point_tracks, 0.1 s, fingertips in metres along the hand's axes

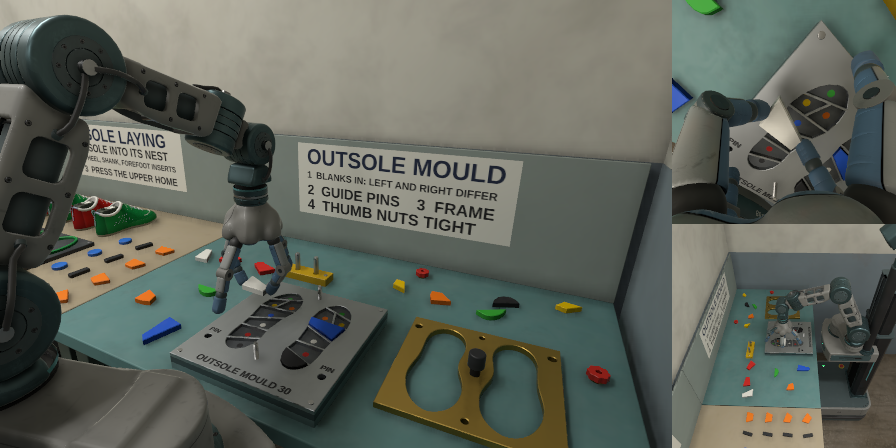R -150 110 768, -1 94 34, 87 18 -46, 48, tips 0 -33 157, 98 0 156, 0 33 157, -97 0 156. Base. Camera 450, 0 -94 -34
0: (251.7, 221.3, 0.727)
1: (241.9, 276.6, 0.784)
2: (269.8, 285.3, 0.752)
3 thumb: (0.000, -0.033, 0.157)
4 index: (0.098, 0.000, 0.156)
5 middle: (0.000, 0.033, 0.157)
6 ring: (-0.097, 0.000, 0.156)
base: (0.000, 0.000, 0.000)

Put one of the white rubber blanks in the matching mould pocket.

0: (273.5, 228.4, 0.691)
1: (265.1, 287.0, 0.744)
2: (288.5, 294.5, 0.719)
3 thumb: (0.000, -0.027, 0.155)
5 middle: (0.000, 0.023, 0.153)
6 ring: (-0.098, 0.000, 0.156)
